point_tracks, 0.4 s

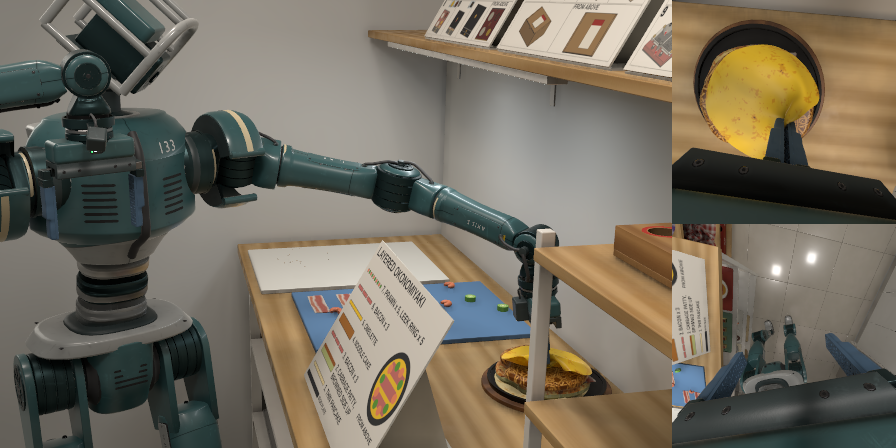R -337 0 1229, 0 97 26, -82 15 -55, 110. L 368 235 1561, 12 96 26, 2 26 -97, 3. Base. Camera 711, 0 -97 -25
0: (88.7, 137.8, 1.198)
1: (138.5, 216.1, 1.265)
2: (48.4, 229.6, 1.193)
10: (537.9, 292.0, 1.529)
11: (543.3, 357.8, 1.550)
12: (540.1, 352.5, 1.572)
base: (0.000, 0.000, 0.000)

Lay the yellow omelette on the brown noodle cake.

0: (88.7, 137.8, 1.198)
1: (138.6, 216.1, 1.265)
2: (48.5, 229.7, 1.193)
10: (538.0, 287.0, 1.525)
11: (543.2, 352.8, 1.546)
12: (540.2, 348.0, 1.566)
